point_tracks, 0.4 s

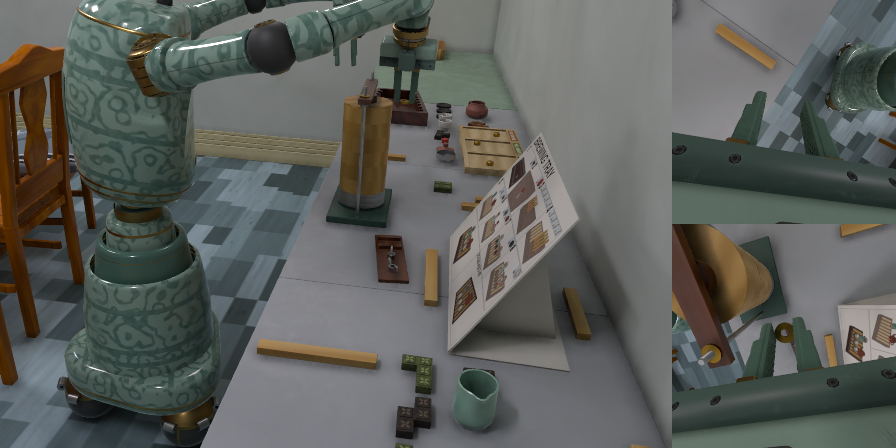R 145 -270 1279, -1 77 64, 98 12 -14, 20. L 28 -475 1775, 3 100 7, -98 5 -21, 38. Base. Camera 618, 4 -90 -44
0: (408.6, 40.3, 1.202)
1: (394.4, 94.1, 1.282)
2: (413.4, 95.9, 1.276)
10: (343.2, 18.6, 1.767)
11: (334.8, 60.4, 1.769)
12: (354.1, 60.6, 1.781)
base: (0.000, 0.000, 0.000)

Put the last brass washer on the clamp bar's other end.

0: (393.8, 10.3, 1.260)
1: (385.1, 64.0, 1.338)
2: (394.2, 64.7, 1.336)
10: (343.2, 18.6, 1.767)
11: (334.7, 60.4, 1.769)
12: (354.2, 60.6, 1.781)
